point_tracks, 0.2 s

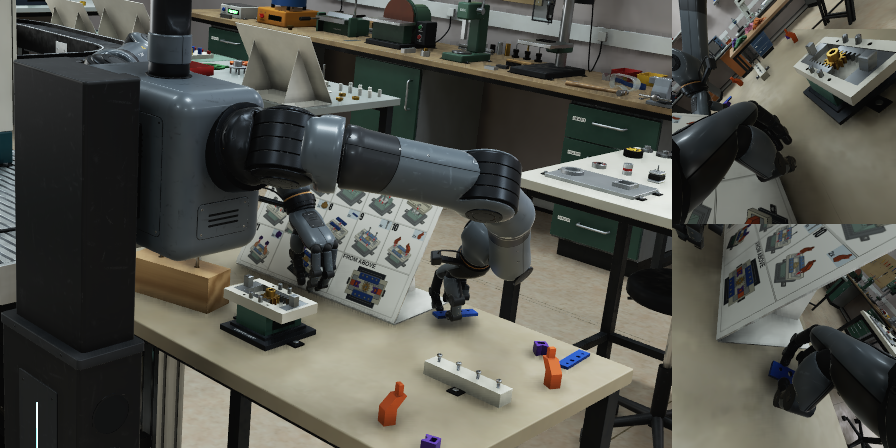R 208 174 1944, -8 95 29, -22 -30 93, 7, tips 17 29 107, 25 61 109, 6 44 67, -13 41 59. L -54 110 1972, -8 95 30, -66 -28 70, 19, tips 17 -29 123, 25 -64 125, 6 -64 125, -13 -41 67. Base. Camera 734, 8 -95 -29
0: (452.1, 255.0, 1.909)
1: (447.3, 317.7, 1.931)
2: (442.7, 312.2, 1.957)
3: (0.017, 0.029, 0.107)
4: (0.025, 0.061, 0.109)
5: (0.006, 0.044, 0.067)
6: (-0.013, 0.041, 0.059)
10: (311.5, 220.7, 1.937)
11: (300.3, 277.1, 1.986)
12: (313.1, 283.4, 1.959)
13: (0.017, -0.029, 0.123)
14: (0.025, -0.064, 0.125)
15: (0.006, -0.064, 0.125)
16: (-0.013, -0.041, 0.067)
base: (0.000, 0.000, 0.000)

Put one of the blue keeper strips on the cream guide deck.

0: (452.1, 255.3, 1.909)
1: (446.6, 317.2, 1.935)
2: (443.2, 313.1, 1.953)
3: (0.019, 0.044, 0.101)
4: (0.024, 0.045, 0.100)
5: (0.006, 0.044, 0.064)
6: (-0.013, 0.042, 0.057)
10: (311.6, 220.8, 1.937)
11: (300.4, 277.1, 1.986)
12: (313.3, 283.5, 1.959)
14: (0.025, -0.065, 0.125)
